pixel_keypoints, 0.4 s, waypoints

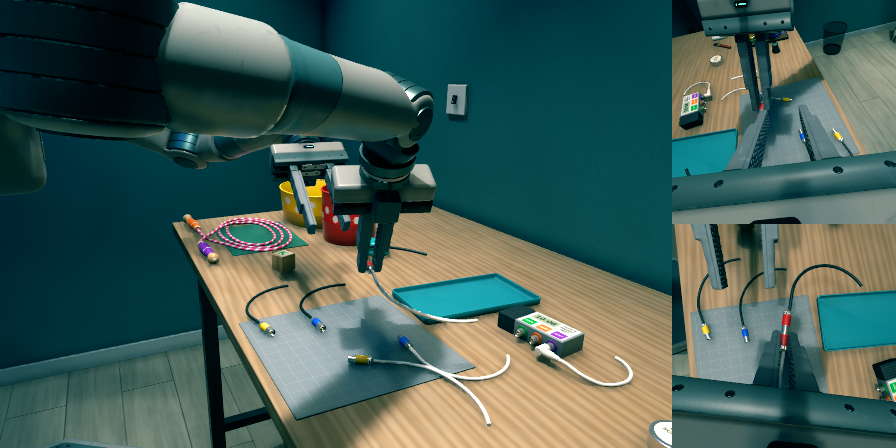R 50 56 748, -6 72 69, 99 -3 12, 12. L -13 -2 787, 25 76 -60, -95 9 -29, 44. Camera 379, 0 -96 -28

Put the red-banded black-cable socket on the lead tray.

R588450588585534581598536567 L465385560463457567496454564
